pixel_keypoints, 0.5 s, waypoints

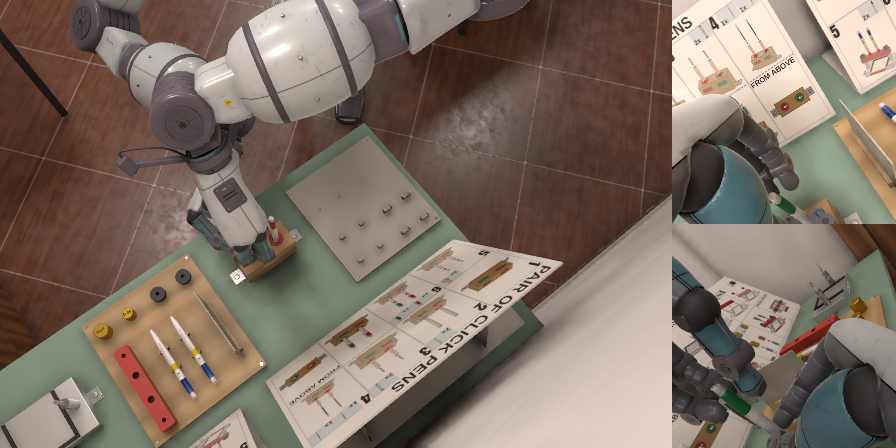R -156 42 1011, 59 81 -3, -80 57 -21, 0, tips 22 44 153, 24 69 155, 9 55 79. L -150 25 946, -3 34 94, -62 -74 25, 25, tips 21 -35 154, 34 -81 155, 9 -80 154. Base. Camera 1838, 0 -34 -94

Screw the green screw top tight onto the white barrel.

R368450500414529501402541500t501507498i501493498m500499501 L391484497389527491419522504t500500500i500499500m500500500 B500500500
